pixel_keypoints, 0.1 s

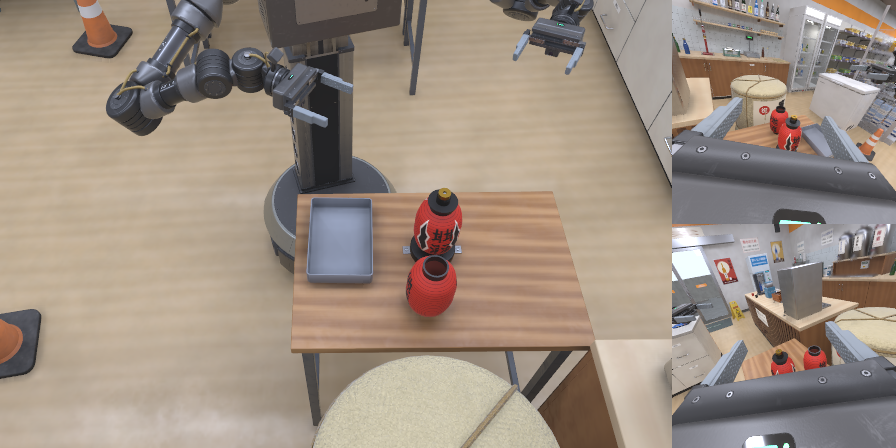R -2 -252 1193, 89 40 -22, -45 69 -56, 110. L 472 -372 1300, -51 74 -44, -85 -37 38, 110. Base. Camera 2032, -1 -58 -81

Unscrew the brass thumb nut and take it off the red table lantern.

R450295499512298499485352499 L723213499678249499733271500 B536501528
